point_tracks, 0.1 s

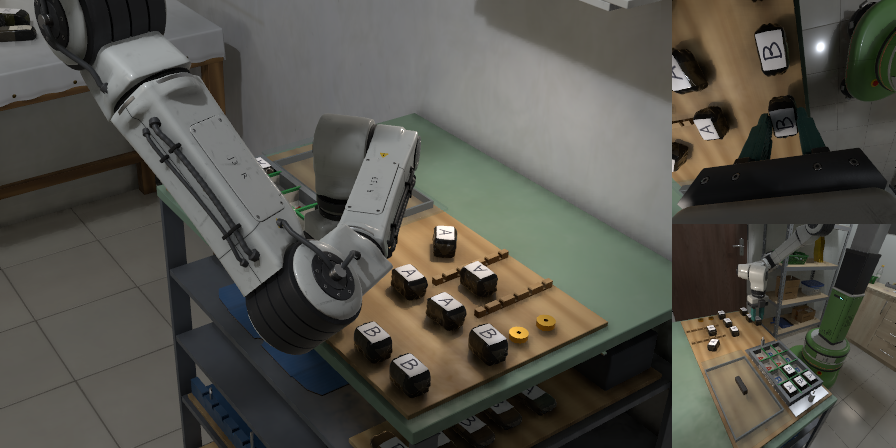R 7 86 1394, -1 85 52, -84 28 -47, 36. Base. Camera 871, 1 -86 -52
0: (340.9, 211.2, 1.332)
1: (355.9, 277.4, 1.408)
2: (323.1, 289.5, 1.381)
base: (0.000, 0.000, 0.000)

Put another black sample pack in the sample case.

0: (338.1, 183.6, 1.326)
1: (351.8, 251.0, 1.403)
2: (322.1, 263.9, 1.373)
